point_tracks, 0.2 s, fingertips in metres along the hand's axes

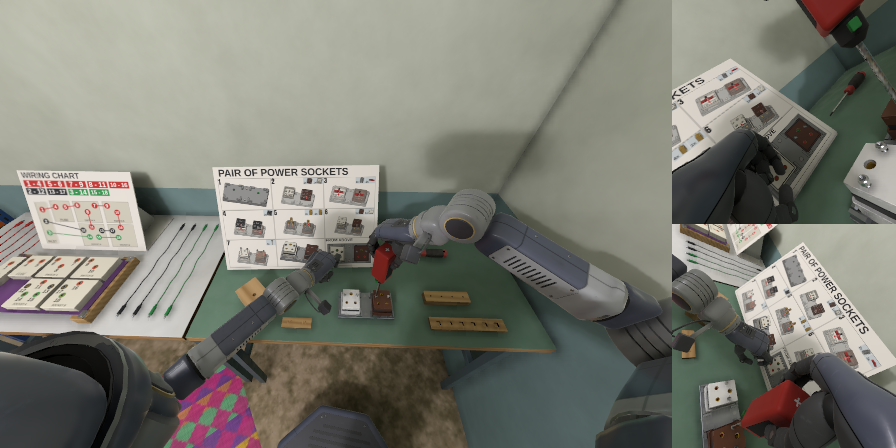R 121 84 556, 0 71 70, -68 -51 52, 36, tips 16 20 124, 24 70 125, 5 70 125, -10 43 56, -22 42 51. L -8 152 747, 28 33 90, -49 86 -16, 4, tips 17 -33 107, 18 -61 108, 6 -43 74, -10 -40 66, -21 -39 60. Base. Camera 692, 0 -71 -70
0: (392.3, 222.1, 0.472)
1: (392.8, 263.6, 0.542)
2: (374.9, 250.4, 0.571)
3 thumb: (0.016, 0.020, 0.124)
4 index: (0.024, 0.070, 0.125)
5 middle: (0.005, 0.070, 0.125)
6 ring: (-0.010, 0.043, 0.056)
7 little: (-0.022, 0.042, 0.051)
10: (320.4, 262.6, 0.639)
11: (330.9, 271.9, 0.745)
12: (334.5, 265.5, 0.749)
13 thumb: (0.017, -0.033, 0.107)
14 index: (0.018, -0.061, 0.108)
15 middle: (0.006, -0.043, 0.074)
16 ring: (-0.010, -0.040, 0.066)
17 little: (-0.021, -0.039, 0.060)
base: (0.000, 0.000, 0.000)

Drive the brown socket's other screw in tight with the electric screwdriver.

0: (391.9, 223.9, 0.476)
1: (390.1, 263.1, 0.549)
2: (377.0, 253.4, 0.570)
3 thumb: (0.019, 0.053, 0.114)
4 index: (0.022, 0.054, 0.121)
5 middle: (0.005, 0.055, 0.118)
6 ring: (-0.011, 0.042, 0.057)
7 little: (-0.021, 0.042, 0.051)
10: (320.5, 262.5, 0.640)
11: (330.9, 271.9, 0.746)
12: (334.5, 265.4, 0.750)
15 middle: (0.006, -0.044, 0.074)
17 little: (-0.021, -0.039, 0.059)
